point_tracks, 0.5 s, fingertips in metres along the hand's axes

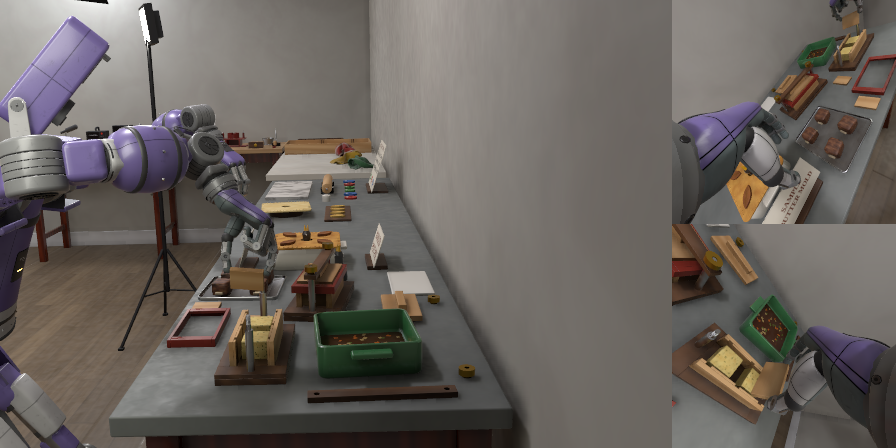R -157 77 1215, -7 98 -19, 100 7 -1, 37, tips 15 10 125, 15 80 125, 6 45 63, -10 43 56. L -280 -78 1760, 2 98 19, -85 -8 52, 54, tips 15 -12 125, 24 -81 125, 7 -81 125, -10 -40 66. Base. Camera 490, -3 -98 -20
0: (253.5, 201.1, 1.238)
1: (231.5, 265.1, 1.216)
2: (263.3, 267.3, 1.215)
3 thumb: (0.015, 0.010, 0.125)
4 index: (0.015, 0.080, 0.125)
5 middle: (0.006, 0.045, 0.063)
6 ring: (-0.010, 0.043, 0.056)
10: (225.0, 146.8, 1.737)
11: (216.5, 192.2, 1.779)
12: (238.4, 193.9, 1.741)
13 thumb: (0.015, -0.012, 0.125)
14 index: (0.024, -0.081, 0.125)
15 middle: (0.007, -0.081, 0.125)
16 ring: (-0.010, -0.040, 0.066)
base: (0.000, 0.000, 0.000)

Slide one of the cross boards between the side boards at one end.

0: (260.6, 238.9, 1.212)
1: (239.4, 302.1, 1.163)
2: (263.7, 304.2, 1.162)
3 thumb: (0.016, 0.028, 0.123)
4 index: (0.016, 0.063, 0.123)
10: (225.0, 146.9, 1.737)
11: (216.5, 192.3, 1.780)
12: (238.5, 194.1, 1.741)
